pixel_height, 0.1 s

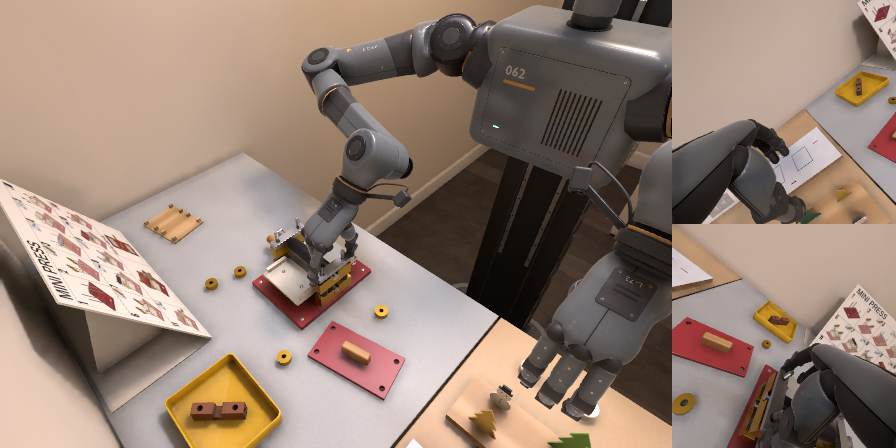R -28 570 506, -1 100 2, -78 1 -62, 55, tips 17 -1 123, 28 97 125, 6 45 64, -14 43 57. L 225 410 217, -1 100 1, 71 0 71, 58, tips 17 -9 124, 27 -84 125, 6 -84 125, -16 -84 121. Base. Camera 666, -2 68 73, 100 3 0

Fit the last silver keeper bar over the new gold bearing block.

R330260103500500500502t500499500i500501500m500500500r500500500 L554359256500500500499t500501500i500500500m500501500r500500500 B500500500
